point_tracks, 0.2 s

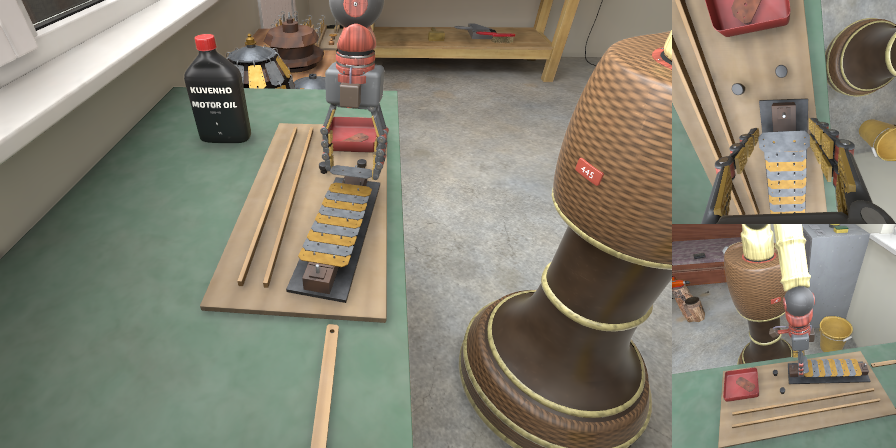R 33 -115 778, 1 80 60, 97 14 -19, 79. Camera 504, -2 -76 -65
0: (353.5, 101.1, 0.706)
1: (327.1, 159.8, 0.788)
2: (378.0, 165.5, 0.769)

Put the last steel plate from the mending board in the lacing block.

0: (354.2, 106.5, 0.715)
1: (329.0, 164.0, 0.796)
2: (377.4, 169.6, 0.778)
